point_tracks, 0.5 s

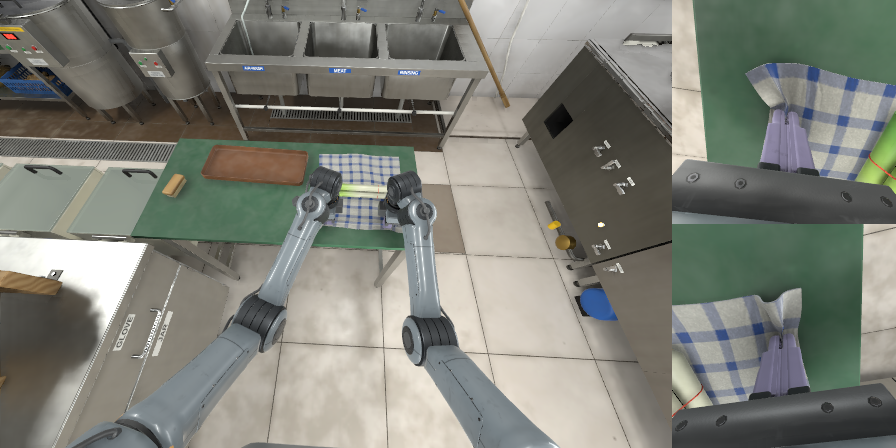R 174 -1 760, 0 45 89, -8 89 -45, 2. L -24 -13 766, 0 45 89, 7 -89 45, 2. Base. Camera 691, 0 -45 -89
0: (394.7, 204.1, 0.653)
1: (386.3, 219.9, 0.765)
2: (386.4, 225.7, 0.755)
10: (326.6, 200.0, 0.659)
11: (328.1, 216.3, 0.771)
12: (327.6, 222.0, 0.761)
base: (0.000, 0.000, 0.000)

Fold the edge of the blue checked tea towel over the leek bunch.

0: (399.3, 216.5, 0.600)
1: (388.9, 228.9, 0.714)
2: (389.0, 234.9, 0.707)
10: (324.1, 210.0, 0.609)
11: (326.3, 224.8, 0.722)
12: (325.8, 230.5, 0.714)
